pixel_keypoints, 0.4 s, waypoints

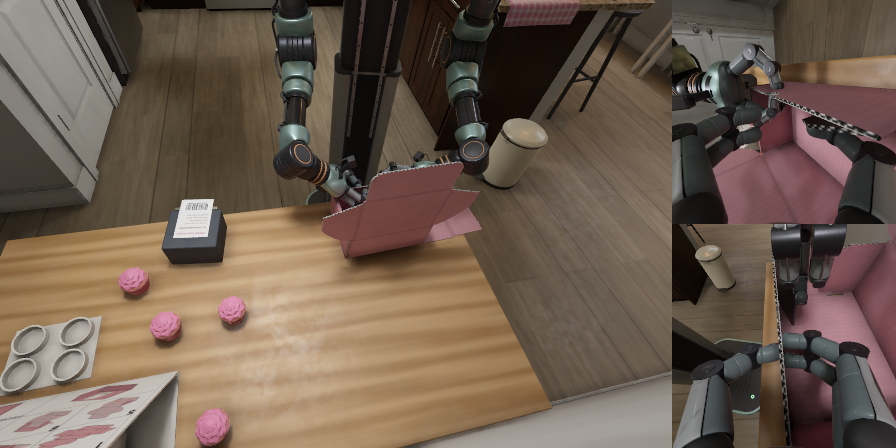R 76 -81 887, 74 26 62, 19 80 -57, 0, tips 0 -11 128, 12 4 130, -12 5 129. L 124 -83 862, -90 34 27, 42 54 73, 44, tips 0 31 129, 12 -30 130, -12 -30 130. Base. Camera 1506, 6 -58 -81

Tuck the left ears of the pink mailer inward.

R494434505526453504528461504t500513491i500489493m500489493 L608440482565477486558453478t500499500i500500500m500500500 B500500500
